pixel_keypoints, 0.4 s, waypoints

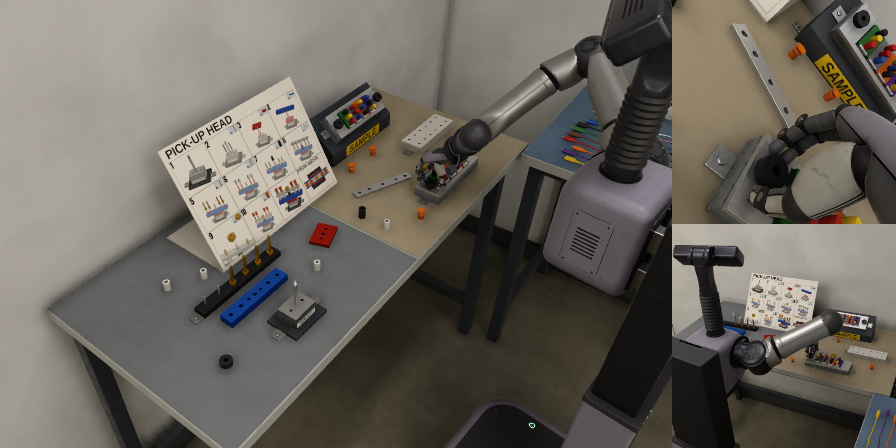R 240 -105 1560, 1 76 65, -74 -43 52, 30, tips 13 18 105, 20 60 105, 5 61 105, -8 34 55. Base. Camera 1833, 0 -76 -65

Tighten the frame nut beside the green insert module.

R597378500600439505585435494t500506500i500494500m500499500r500500500 B500500500
